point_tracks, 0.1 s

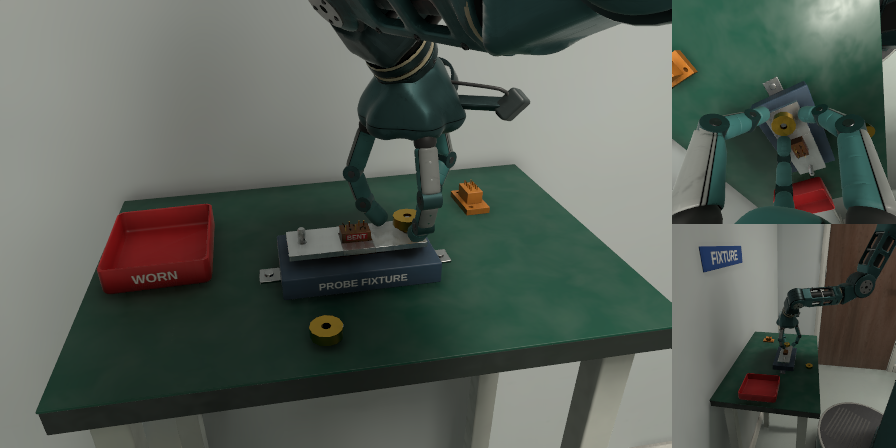R 73 -10 568, 3 88 48, -73 35 -59, 40, tips 0 -28 152, 24 14 152, -24 14 153. Base. Camera 326, -4 -88 -48
0: (409.5, 98.1, 0.510)
1: (424.3, 203.5, 0.585)
2: (386.5, 223.4, 0.550)
3: (0.000, -0.028, 0.152)
4: (0.024, 0.014, 0.152)
5: (-0.024, 0.014, 0.153)
base: (0.000, 0.000, 0.000)

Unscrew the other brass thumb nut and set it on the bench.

0: (409.6, 97.5, 0.510)
1: (432.2, 208.2, 0.574)
2: (378.9, 216.9, 0.562)
5: (-0.023, 0.013, 0.152)
